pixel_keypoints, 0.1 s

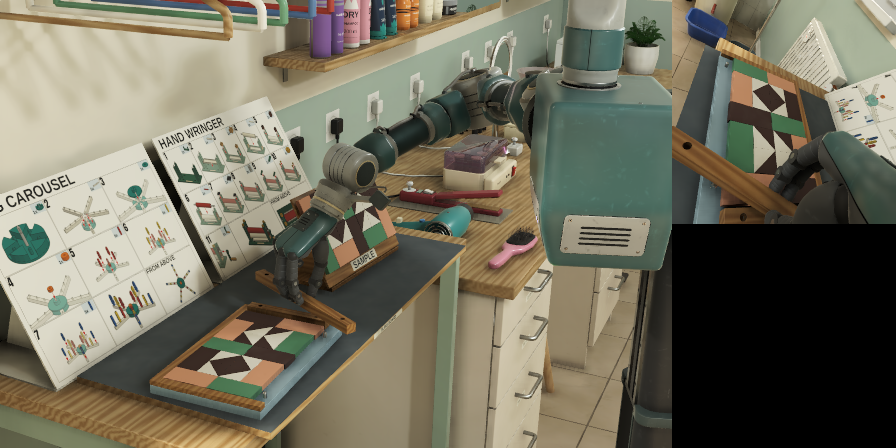R -54 114 1577, -2 94 33, -79 19 -58, 14, tips 15 32 124, 24 60 125, 7 60 125, -10 42 56, -22 42 51. Base. Camera 1609, 1 -94 -34

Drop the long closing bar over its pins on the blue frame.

R466507485470610483460612489t501512497i499494498m499495498r500500500l501499500 B500500500
